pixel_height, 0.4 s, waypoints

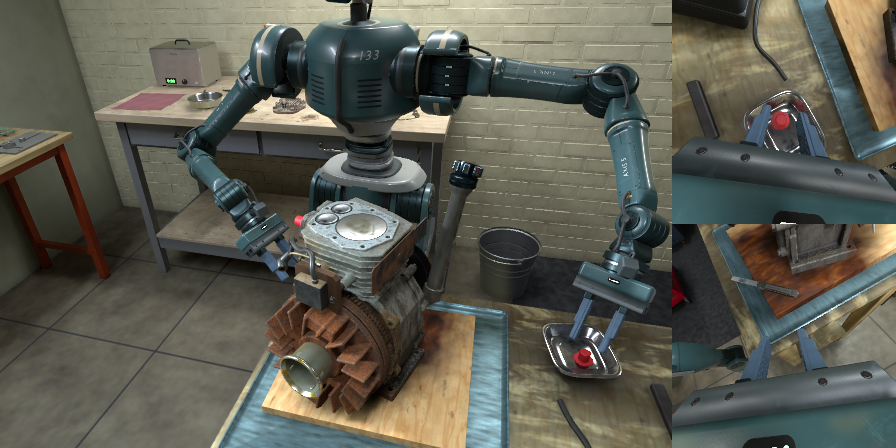R -132 633 860, 60 68 -42, -58 1 -81, 38. L 408 616 603, -41 81 -41, -70 0 72, 36. Base. Camera 697, -2 52 86, 100 5 0

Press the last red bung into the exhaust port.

R289268064500500500500 L588341075500500500500 B500500500
